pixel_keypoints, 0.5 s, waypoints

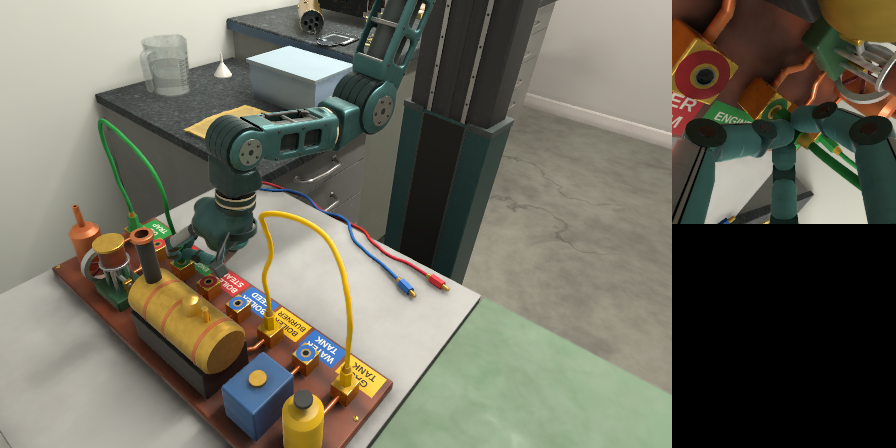R -254 50 755, -70 47 54, -64 -75 -18, 5, tips 0 -1 144, 13 8 151, -14 8 151. Base. Camera 581, 5 -79 -61

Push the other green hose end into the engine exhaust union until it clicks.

R387487494359555500340526496t500483506i508505501m493504501 B500500500
